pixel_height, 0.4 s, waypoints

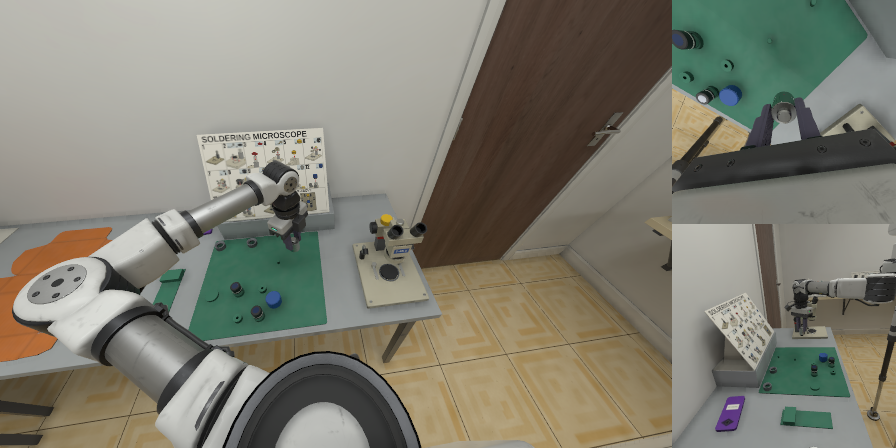R -128 517 432, -1 100 0, 49 0 87, 31. Base. Camera 679, 0 72 70, 100 0 0

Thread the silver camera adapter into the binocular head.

R328228216500488499470 B500500500
